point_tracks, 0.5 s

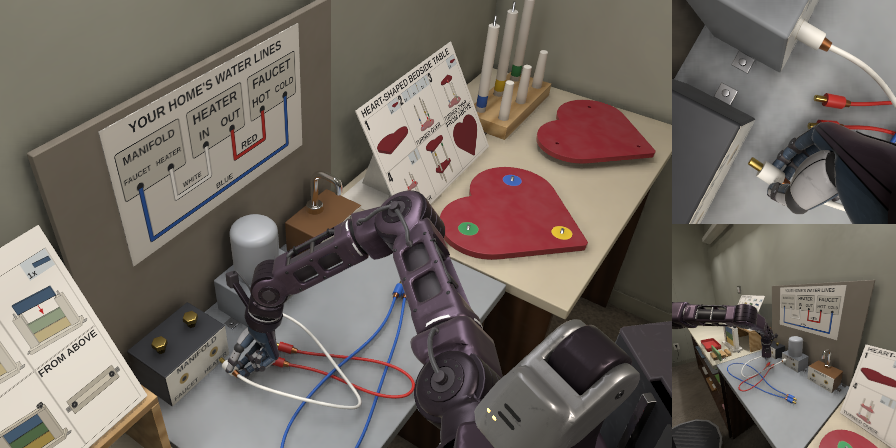R -183 262 1255, -63 77 3, 46 34 82, 11, tips 12 28 104, 20 52 106, 4 50 105, -8 36 47, -18 35 43. Base. Camera 1056, 0 -76 -65
0: (275.6, 316.7, 1.251)
1: (229.0, 366.0, 1.242)
2: (238.8, 368.9, 1.267)
3: (0.012, 0.028, 0.104)
4: (0.020, 0.052, 0.106)
5: (0.004, 0.050, 0.105)
6: (-0.008, 0.036, 0.047)
7: (-0.018, 0.035, 0.043)
base: (0.000, 0.000, 0.000)

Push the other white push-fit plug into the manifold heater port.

0: (266.7, 309.3, 1.259)
1: (224.0, 360.7, 1.254)
2: (230.3, 362.2, 1.271)
3: (0.016, 0.049, 0.095)
4: (0.017, 0.037, 0.100)
5: (0.005, 0.041, 0.100)
6: (-0.009, 0.037, 0.047)
7: (-0.018, 0.034, 0.044)
